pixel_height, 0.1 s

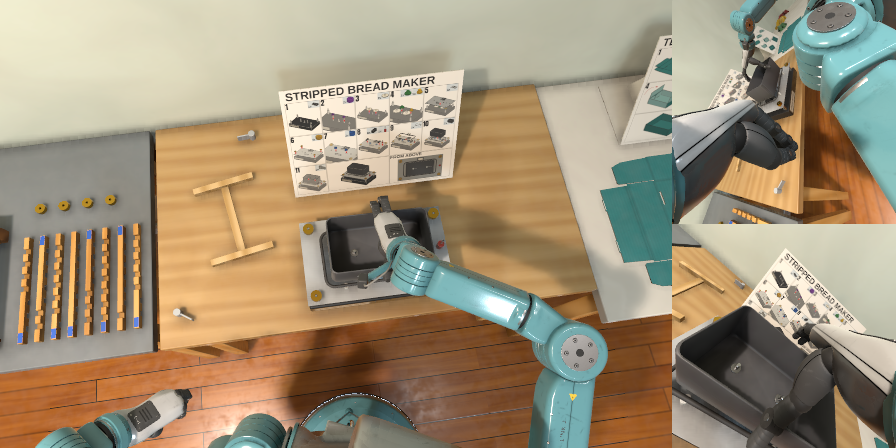R 92 997 293, -6 100 2, -12 -3 99, 96, tips 15 -33 109, 21 128 108, 4 128 110. L -286 931 -41, 0 100 0, -76 0 -65, 0, tips 14 -40 124, 23 -47 124, 6 -50 125. Base. Camera 1195, 0 95 32, 100 0 0

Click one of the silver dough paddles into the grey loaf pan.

R379241198t500497497i500501499m500502499 L177410263t501496499i501498500m500501500 B500500500
